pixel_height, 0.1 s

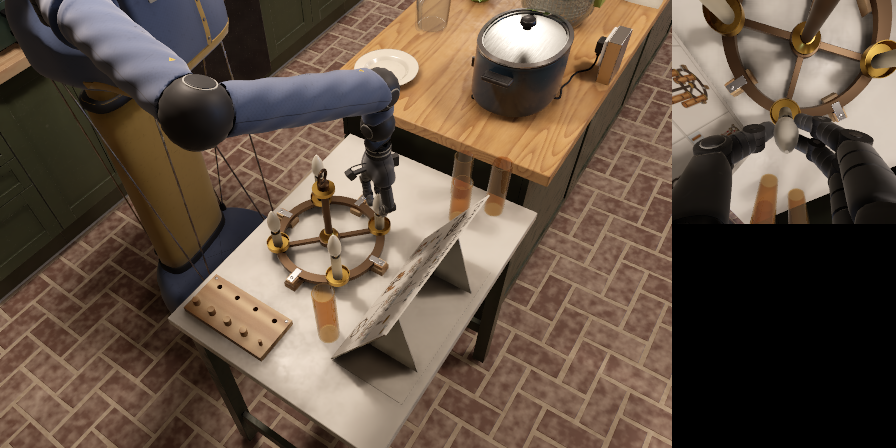R 36 1129 1006, 1 100 0, -35 0 94, 21, tips 0 -22 177, 15 22 178, -15 20 178. Base. Camera 1255, -5 77 64, 100 7 0

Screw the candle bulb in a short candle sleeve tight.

R378203126500547500485t500512496i500491497m500492497 B500500500
